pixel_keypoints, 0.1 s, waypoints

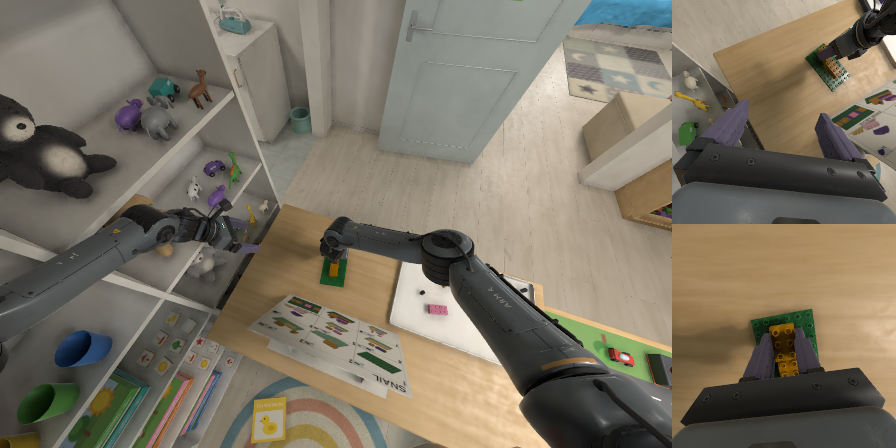R 2 119 908, 5 21 98, 99 14 -8, 30. L -283 41 730, 49 18 85, 53 72 -45, 94. Base. Camera 888, 0 -50 -87

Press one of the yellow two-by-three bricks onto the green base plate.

R498540504497543503502544505 L378509500 B500500500
